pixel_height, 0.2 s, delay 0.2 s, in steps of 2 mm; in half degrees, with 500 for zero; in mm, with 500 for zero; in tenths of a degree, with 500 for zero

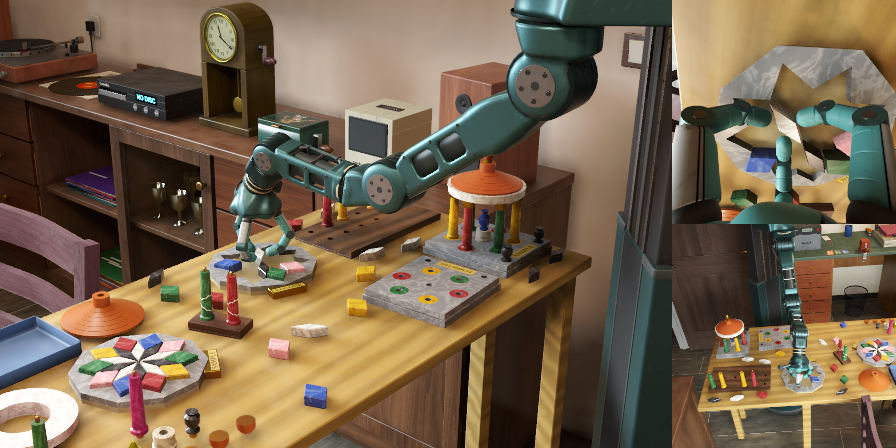R -155 758 1743, 0 100 0, 61 0 -79, 31, tips 0 -24 136, 21 12 136, -21 12 137. Base. Camera 1615, 0 37 93, 100 0 0

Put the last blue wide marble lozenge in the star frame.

R258248440500500500517t500491500i507504500m493504499 B500500500
